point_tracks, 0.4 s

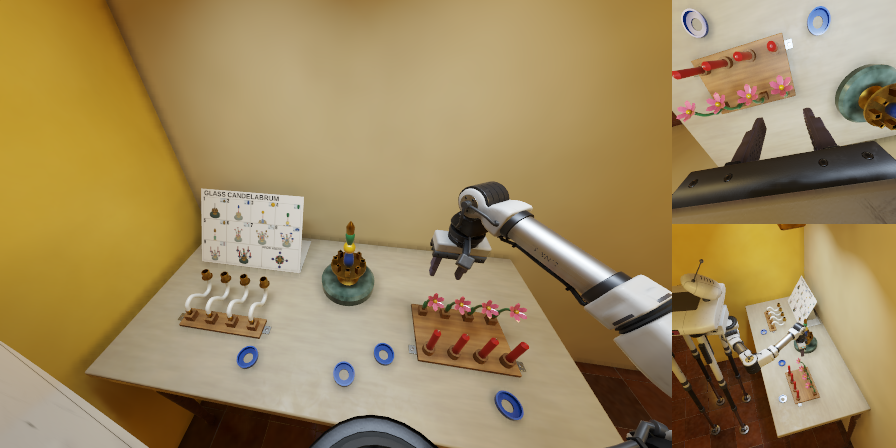R 283 125 578, 0 76 65, -98 -12 13, 53. Base. Camera 1482, 0 -79 -62
0: (461.7, 237.9, 0.501)
1: (459.4, 273.3, 0.574)
2: (429.8, 269.2, 0.583)
base: (0.000, 0.000, 0.000)

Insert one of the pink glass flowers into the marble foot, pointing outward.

0: (487.0, 264.6, 0.500)
1: (481.5, 296.2, 0.574)
2: (451.7, 292.0, 0.583)
